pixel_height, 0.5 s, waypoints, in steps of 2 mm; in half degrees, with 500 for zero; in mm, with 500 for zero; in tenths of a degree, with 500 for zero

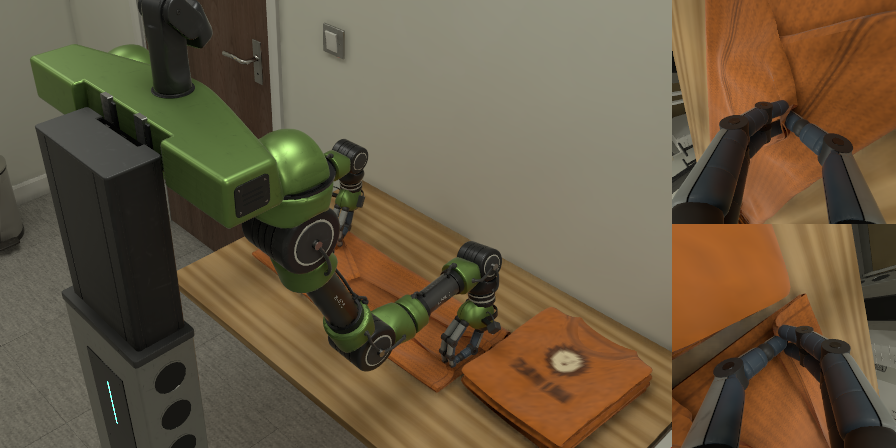R 257 1293 1307, -47 77 -44, -77 -60 -23, 0, tips 0 -6 145, 12 3 146, -12 6 148. L 2 1290 1751, -27 83 -49, 41 56 72, 0, tips 0 5 146, 12 -4 147, -12 -3 146. Base. Camera 2109, 0 58 82, 100 0 0

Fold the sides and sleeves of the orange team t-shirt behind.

R451358408501500499518t500486501i500516501m500512499 L337239409500500500517t500514500i500486499m500484501 B500500500
